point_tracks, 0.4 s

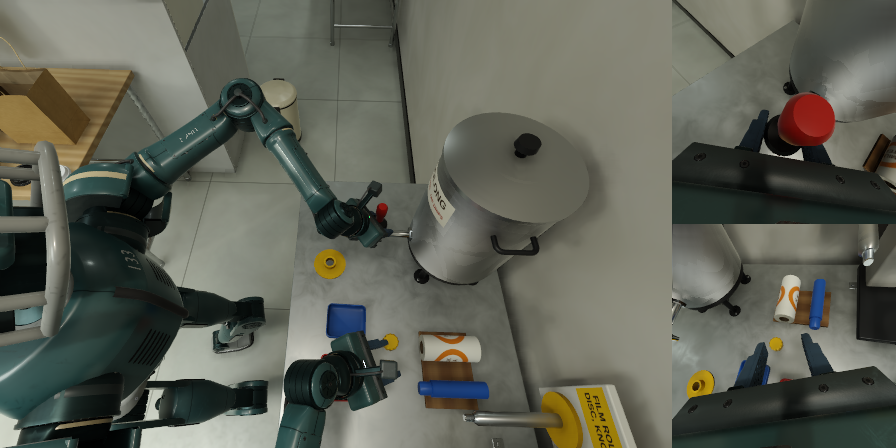R 98 260 601, 64 16 75, 32 83 -46, 48. L 114 2 784, 57 5 82, 53 74 -41, 42. Base. Camera 839, 1 -48 -87
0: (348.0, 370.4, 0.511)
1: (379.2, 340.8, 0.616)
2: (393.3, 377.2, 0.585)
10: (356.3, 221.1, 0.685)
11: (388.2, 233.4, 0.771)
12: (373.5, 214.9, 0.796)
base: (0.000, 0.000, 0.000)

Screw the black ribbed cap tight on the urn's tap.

0: (347.9, 370.4, 0.511)
1: (379.1, 340.9, 0.616)
2: (393.1, 377.2, 0.585)
10: (351.4, 201.9, 0.708)
11: (380.2, 236.0, 0.766)
12: (382.5, 217.7, 0.792)
